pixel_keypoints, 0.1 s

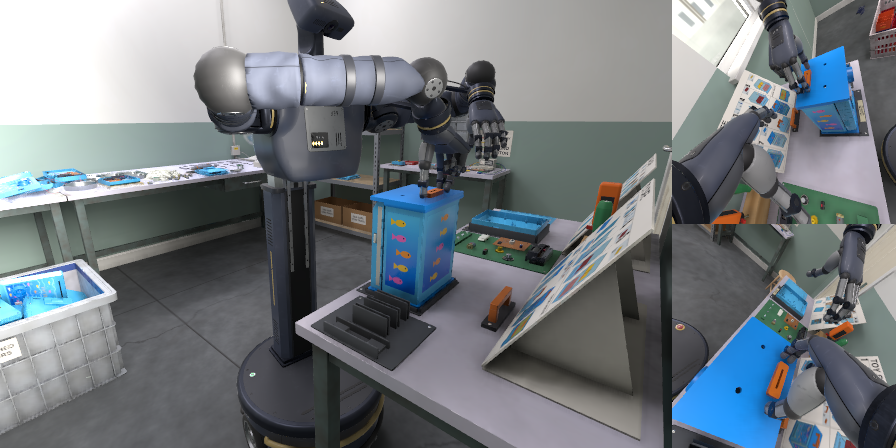R 203 -74 706, -1 95 30, 67 -21 71, 72, tips 15 3 124, 24 91 126, 7 90 125, -10 41 65, -22 39 59. L 342 -168 849, 0 95 30, 16 -29 94, 96, tips 15 32 110, 21 -126 111, 4 -127 111, -12 -127 108, -30 -122 87. Base. Camera 381, -1 -96 -30

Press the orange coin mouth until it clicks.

R603346498588441501607434495t500500500i500500500m500500500r500499501l500500501 Lt500500500i500500500m500500501r500500500l500500500 B500500500
